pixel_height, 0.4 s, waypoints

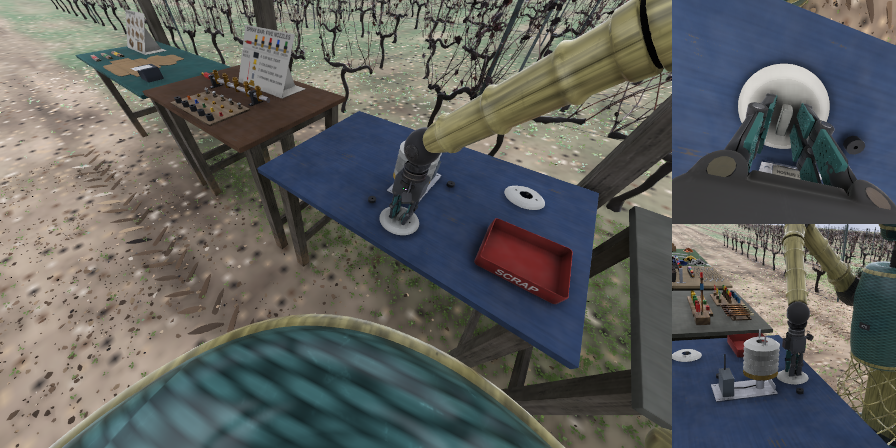R 207 518 487, 0 100 0, -77 0 64, 30. Base. Camera 557, 0 76 65, 100 0 0

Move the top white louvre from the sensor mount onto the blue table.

R402206066501503502522 B500500500
